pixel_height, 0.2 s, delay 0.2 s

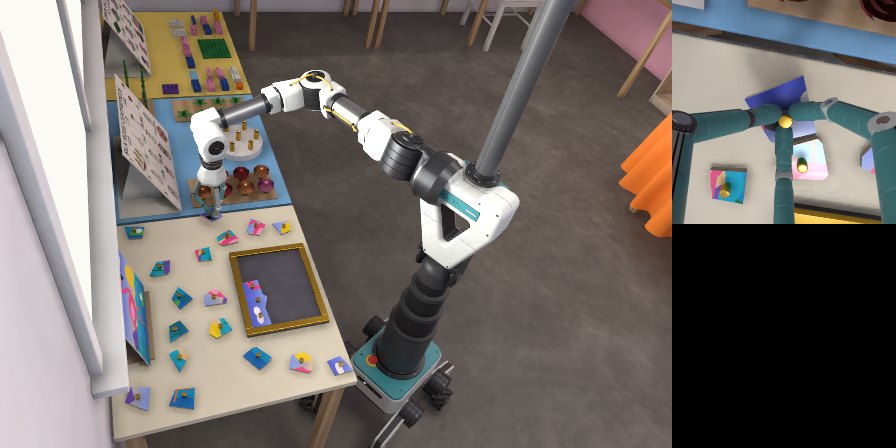R -200 1269 1202, 0 100 0, 100 0 -2, 8, tips 0 -9 199, 10 6 199, -9 5 199. Base. Camera 1328, 11 72 69, 99 -16 0

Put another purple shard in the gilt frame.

R228233066500450499492t500506498i493496497m508495497 B500500500
